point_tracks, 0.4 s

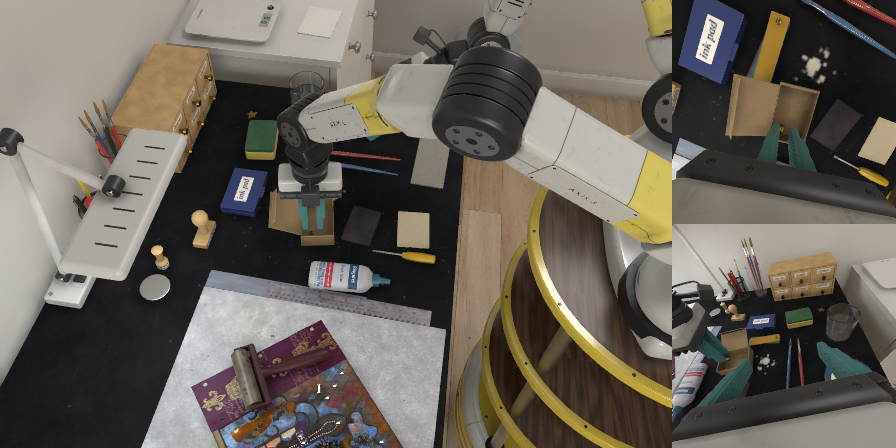R 69 -224 1220, -78 39 48, -2 -80 61, 110. L -45 -6 1184, 0 60 80, 100 -2 1, 17. Camera 993, -1 -60 -80
0: (420.3, 81.2, 1.162)
1: (371.0, 134.0, 1.181)
2: (367.6, 89.6, 1.259)
10: (309.5, 179.6, 1.088)
11: (321.3, 219.9, 1.184)
12: (302.3, 220.4, 1.183)

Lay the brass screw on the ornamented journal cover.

0: (420.1, 81.3, 1.162)
1: (370.9, 134.2, 1.181)
2: (367.4, 89.7, 1.259)
10: (309.1, 188.7, 1.105)
11: (320.8, 227.8, 1.201)
12: (302.0, 228.2, 1.201)
